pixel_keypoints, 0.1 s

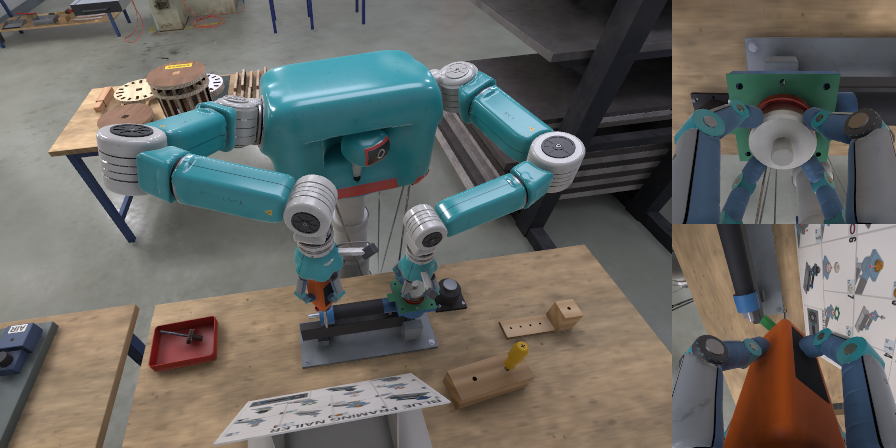R -26 120 679, 4 68 73, -71 53 -46, 35, tips 0 -24 122, 24 0 122, 0 25 122, -24 0 122. L 188 151 871, 6 68 73, -60 61 -52, 46, tips 0 29 123, 30 0 122, 0 -31 122, -29 0 123. Base. Camera 962, -5 -68 -73

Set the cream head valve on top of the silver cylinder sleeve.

R480532499492583494477603504t500532479i457496466m501459468r542496467 L582546501572604505582581497t500492497i488499496m501512496r512499496 B500500500
